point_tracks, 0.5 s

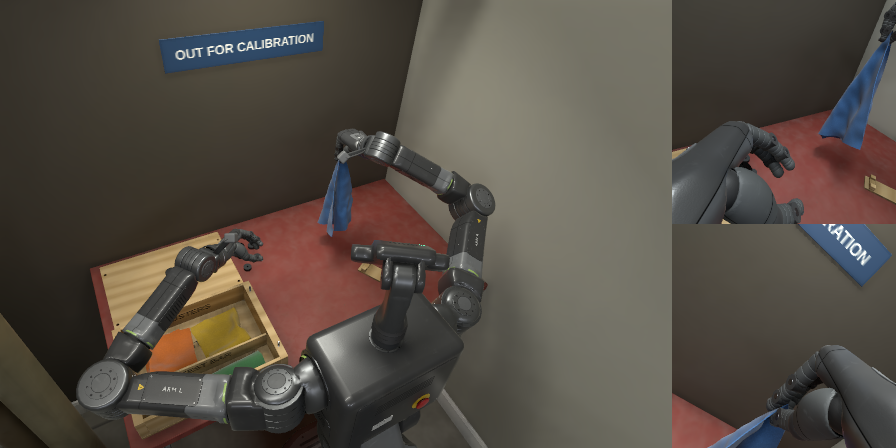R 13 -200 1291, -27 40 88, -40 -87 27, 0, tips 14 39 126, 24 47 125, 6 51 126, -10 43 56, -22 42 51. L -216 75 1198, 64 35 68, 24 75 -62, 30, tips 15 -24 124, 24 -69 125, 6 -70 125, -10 -40 66, -22 -39 60. Base. Camera 2026, 9 -71 -69
0: (351.4, 132.8, 1.186)
1: (340.6, 158.8, 1.289)
2: (337.9, 153.2, 1.294)
3: (0.014, 0.039, 0.126)
4: (0.024, 0.047, 0.125)
5: (0.006, 0.051, 0.126)
6: (-0.010, 0.043, 0.056)
7: (-0.022, 0.042, 0.051)
10: (221.4, 235.7, 1.116)
11: (258.1, 257.4, 1.182)
12: (255.7, 243.1, 1.213)
13: (0.015, -0.024, 0.124)
14: (0.024, -0.069, 0.125)
15: (0.006, -0.070, 0.125)
16: (-0.010, -0.040, 0.066)
17: (-0.022, -0.039, 0.060)
base: (0.000, 0.000, 0.000)

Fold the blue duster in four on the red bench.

0: (355.1, 131.7, 1.150)
1: (342.5, 158.0, 1.252)
2: (339.5, 152.3, 1.257)
3: (0.016, 0.059, 0.119)
4: (0.022, 0.040, 0.122)
5: (0.005, 0.043, 0.122)
6: (-0.010, 0.043, 0.055)
7: (-0.021, 0.041, 0.051)
10: (231.5, 238.5, 1.118)
11: (270.9, 253.1, 1.188)
12: (265.6, 239.5, 1.217)
17: (-0.021, -0.039, 0.060)
